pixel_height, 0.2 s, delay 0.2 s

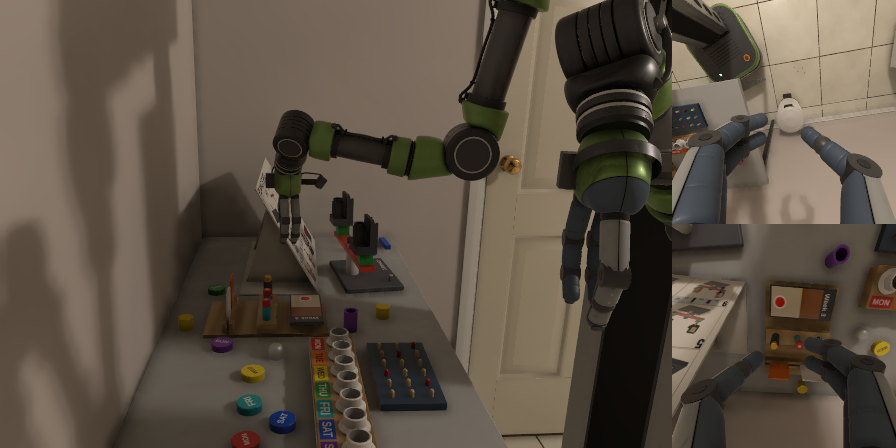R -100 387 1248, -2 100 0, 25 0 -97, 43, tips 0 -31 145, 12 30 147, -12 30 147. L 236 212 500, 0 100 0, -17 0 -98, 36, tips 0 27 146, 12 -26 147, -12 -26 147. Base. Camera 578, 1 28 96, 100 -2 0

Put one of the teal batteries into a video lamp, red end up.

R267266140500455499501t500500500i500500500m500499500 L590298366500500500499t500499500i500500500m500500500 B500500500
